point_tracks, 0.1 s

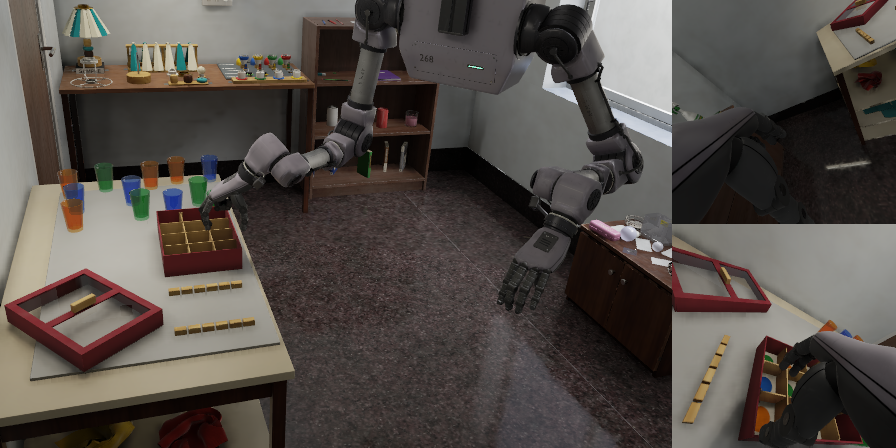R -275 2 1568, -6 89 45, -100 -7 1, 71, tips 15 3 124, 24 90 125, 5 90 125, -11 40 66, -27 38 60. L 376 137 1266, -6 89 45, 75 -26 61, 96, tips 15 12 123, 26 -105 124, 5 -106 125, -16 -106 122, -40 -102 103. Base. Camera 862, 6 -89 -45
0: (223.5, 179.5, 1.514)
1: (242.9, 225.1, 1.568)
2: (206.4, 222.5, 1.569)
3: (0.015, 0.003, 0.124)
4: (0.024, 0.090, 0.125)
5: (0.005, 0.090, 0.125)
6: (-0.011, 0.040, 0.066)
7: (-0.027, 0.038, 0.060)
10: (533.5, 238.4, 1.212)
11: (537.3, 281.9, 1.302)
12: (504.8, 300.5, 1.231)
13: (0.015, 0.012, 0.123)
14: (0.026, -0.105, 0.124)
15: (0.005, -0.106, 0.125)
16: (-0.016, -0.106, 0.122)
17: (-0.040, -0.102, 0.103)
base: (0.000, 0.000, 0.000)

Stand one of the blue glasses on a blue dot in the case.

0: (222.9, 179.4, 1.513)
1: (242.4, 225.0, 1.567)
2: (205.8, 222.5, 1.568)
6: (-0.012, 0.041, 0.065)
7: (-0.027, 0.038, 0.059)
10: (533.1, 238.6, 1.211)
11: (536.9, 282.1, 1.301)
12: (504.3, 300.7, 1.229)
base: (0.035, -0.009, -0.091)
